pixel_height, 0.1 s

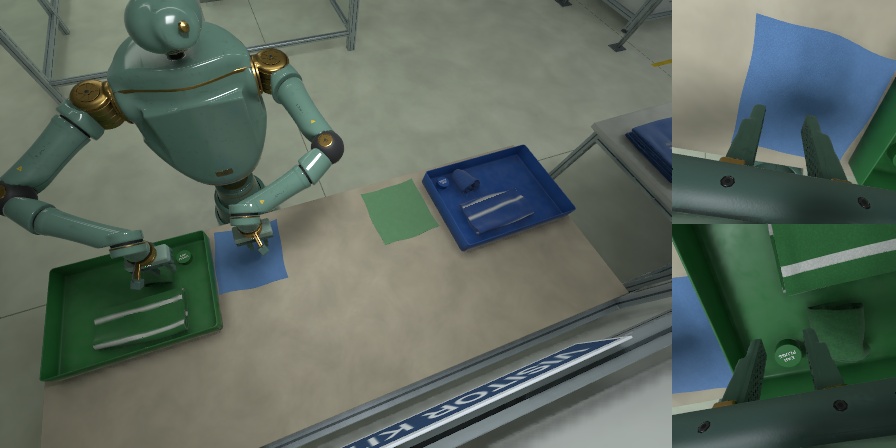R -499 932 305, 0 100 0, -94 0 -33, 37. L -218 932 396, 0 100 0, -95 0 -32, 36. Base. Camera 1094, 4 89 46, 100 -4 0

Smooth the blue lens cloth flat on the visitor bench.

R175262160500501500501 L261246156500501500501 B500500500
